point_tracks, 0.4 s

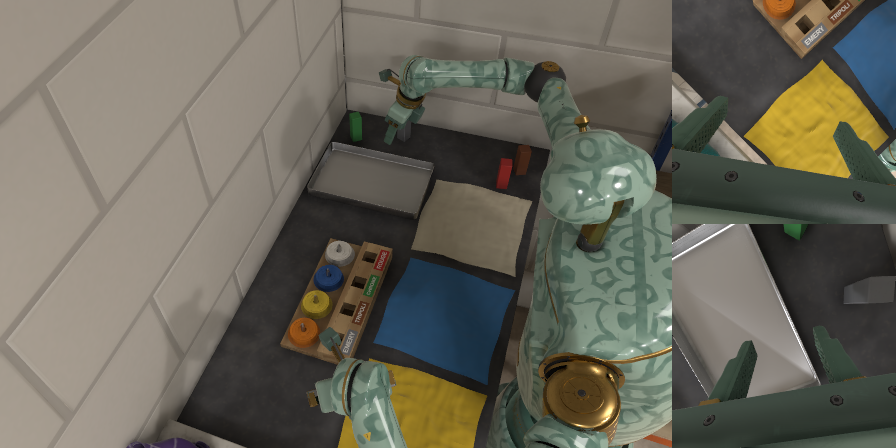R 154 -241 1578, -18 51 84, 54 -66 52, 60. L 20 282 1040, -7 26 96, 97 -22 13, 110. Base. Camera 1987, -5 -64 -77
0: (407.3, 98.9, 1.477)
1: (386.7, 139.5, 1.558)
2: (401.7, 121.6, 1.599)
10: (353.6, 387.6, 0.925)
11: (383.1, 377.8, 1.049)
12: (310.0, 397.3, 1.032)
base: (0.000, 0.000, 0.000)

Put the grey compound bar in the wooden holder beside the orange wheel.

0: (416.6, 83.3, 1.528)
1: (394.0, 119.8, 1.614)
2: (410.5, 105.0, 1.650)
10: (353.5, 387.6, 0.925)
11: (383.1, 377.9, 1.049)
12: (310.0, 397.3, 1.032)
